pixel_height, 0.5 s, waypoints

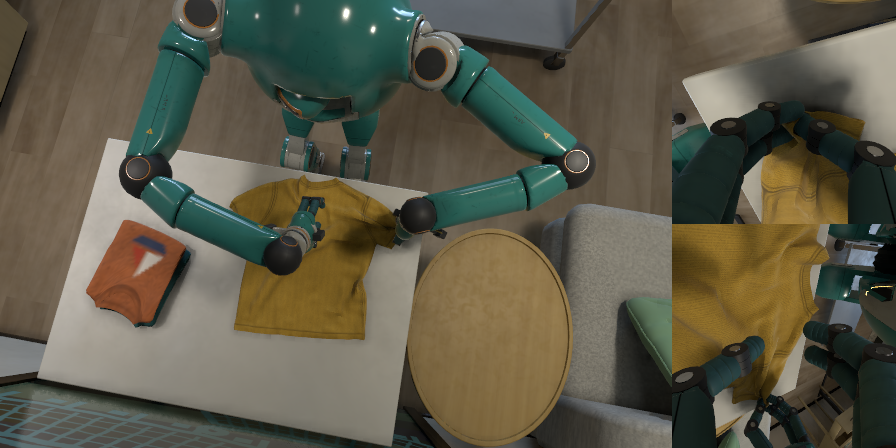R -52 1073 248, 22 83 51, 1 -53 85, 32, tips 0 -25 145, 12 24 146, -12 25 146. L 162 1151 246, 3 99 14, -46 14 -87, 0, tips 0 15 142, 12 8 143, -12 2 144. Base. Camera 1179, -1 98 21, 100 1 0

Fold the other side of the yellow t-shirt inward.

R314230102489474496491t500505499i500496499m500496500 L404223028t500476487i500516490m500519489 B500500500
